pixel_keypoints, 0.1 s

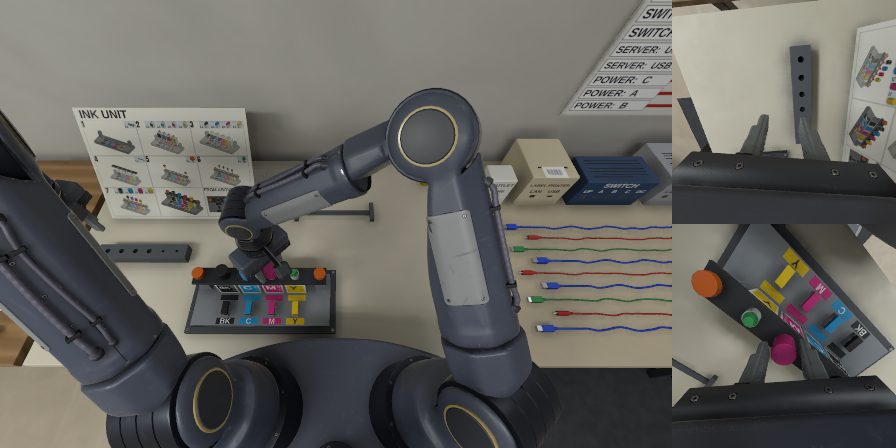R -148 103 690, 0 54 84, -69 61 -39, 38. L -526 26 663, 0 54 84, 18 -83 53, 38. Base. Head 0 57. Camera 1546, 0 -54 -84

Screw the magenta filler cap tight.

R422528500441558496426577504 B500500500
